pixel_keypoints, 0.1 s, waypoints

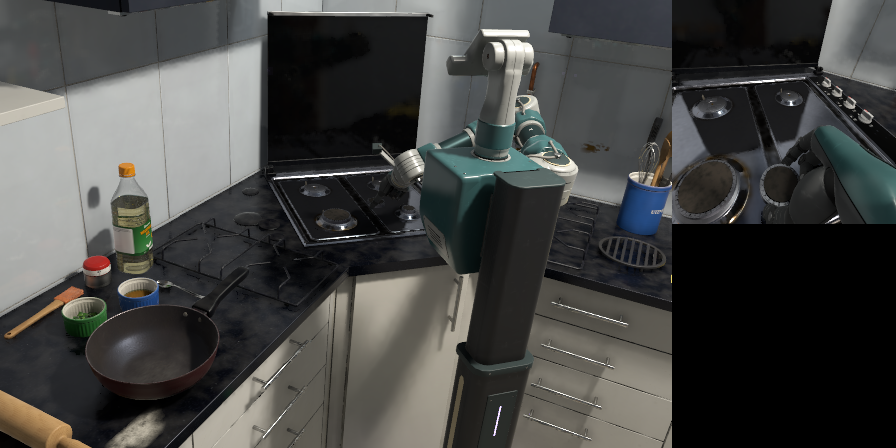R 118 -69 1862, -51 68 52, 33 -40 85, 31, tips 15 14 124, 15 76 125, 6 45 63, -10 43 56, -22 42 51. Base. Camera 1751, 6 -89 -45

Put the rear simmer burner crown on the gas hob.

R568406538545452539547446532t501516498i502485497m500500500r500500500l500500500 B500501500
